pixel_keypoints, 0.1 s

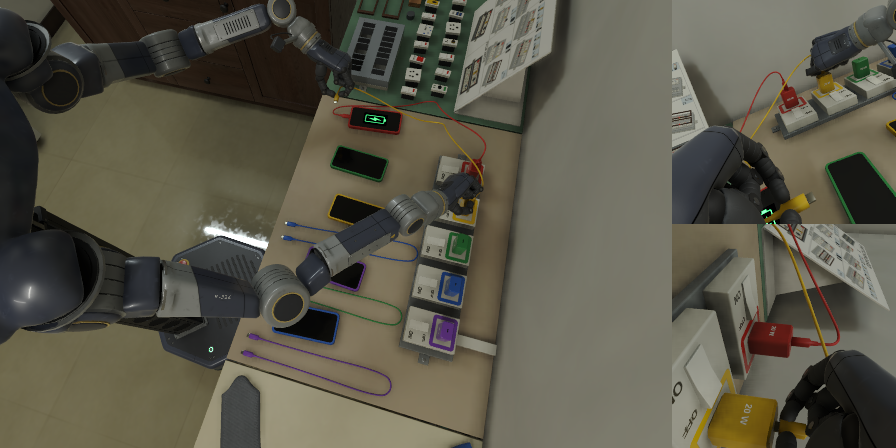R 337 -54 899, 82 34 46, 27 -94 20, 0, tips 15 37 105, 18 58 109, 7 46 62, -10 43 56, -23 41 51. L 9 -329 961, 17 69 70, -92 -14 37, 3, tips 20 -33 108, 19 -55 108, 7 -46 62, -10 -43 56, -22 -42 51. Base. Camera 920, -4 -36 -93

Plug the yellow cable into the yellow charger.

R601440513635472510636464509t506523484i506475481m500500500r500500500l500500500 L494239500500310499505310502t500488493i502512492m500500500r500500500l501499499 B500500500
